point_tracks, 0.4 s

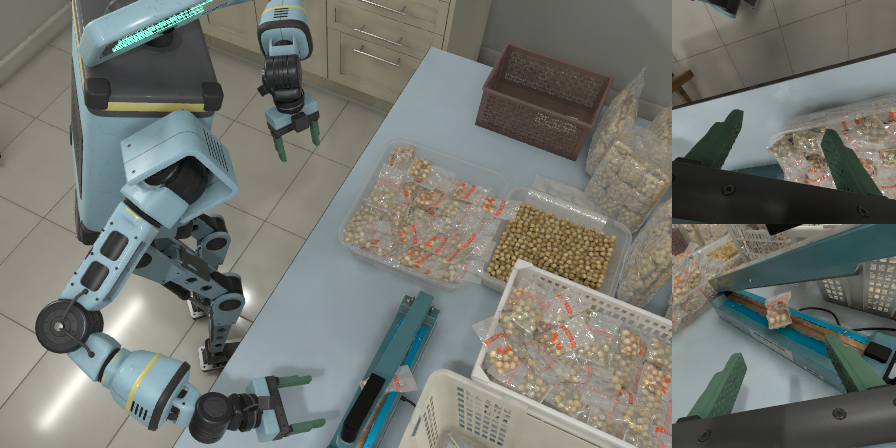R -49 352 1282, 86 0 51, 31 79 -52, 80. L -86 -178 1516, 12 69 71, 84 -45 30, 80. Camera 2179, 0 -55 -84
0: (254.6, 409.6, 1.221)
1: (303.1, 377.3, 1.308)
2: (318.0, 424.6, 1.256)
10: (289.6, 104.9, 1.431)
11: (316.3, 138.1, 1.531)
12: (279.8, 156.0, 1.501)

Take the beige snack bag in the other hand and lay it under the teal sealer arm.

done
